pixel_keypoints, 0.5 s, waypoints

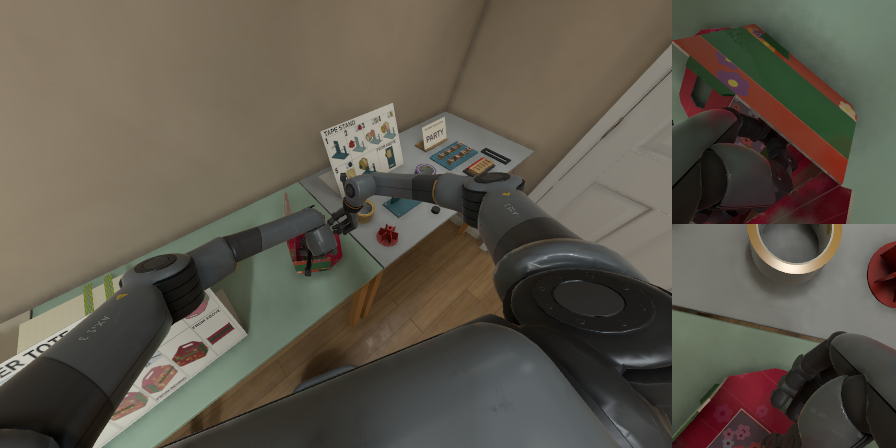R -13 11 837, -75 50 43, 63 34 70, 22, tips 17 28 124, 25 67 124, 6 66 125, -13 40 66. L -146 83 796, -84 2 55, -54 -16 -82, 0, tips 36 -77 94, 29 -105 122, 6 -40 65, -13 -37 60. Base. Head -19 52. Camera 752, 0 -61 -79

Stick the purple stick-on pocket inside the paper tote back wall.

R521478504491499499500506508t500500500i500500500m500501500r500500500 L489530498459528491465530503t500500500i504467480m500500500r500501500 B500500500 E500500
